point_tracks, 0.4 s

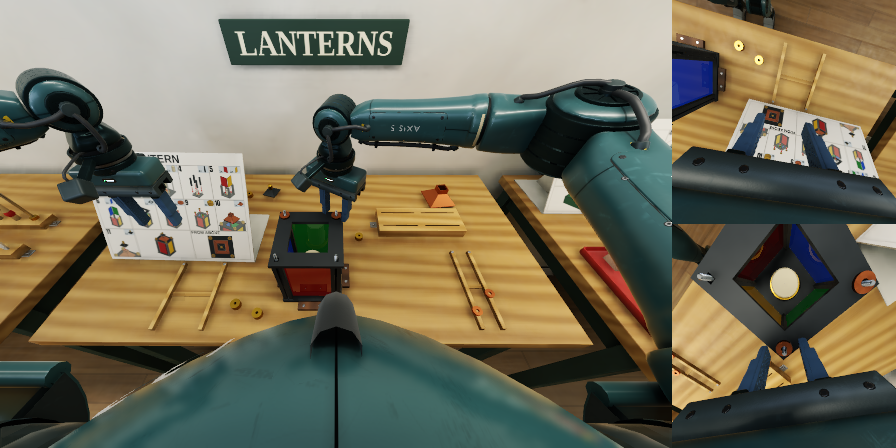R -1 -29 514, 0 66 75, -86 -38 33, 40. L -340 -11 430, -1 67 74, -100 0 -1, 52. Base. Head 0 49. Camera 565, 0 -66 -75
0: (334.9, 166.1, 0.424)
1: (346.2, 215.4, 0.504)
2: (323.6, 205.8, 0.524)
10: (112.5, 162.7, 0.342)
11: (138.8, 217.2, 0.430)
12: (176.6, 217.3, 0.431)
base: (0.000, 0.000, 0.000)
head: (0.001, 0.848)

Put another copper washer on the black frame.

0: (355.4, 158.0, 0.399)
1: (363.9, 211.2, 0.479)
2: (339.3, 201.4, 0.499)
10: (112.2, 162.5, 0.341)
11: (138.6, 217.1, 0.429)
12: (176.4, 217.2, 0.430)
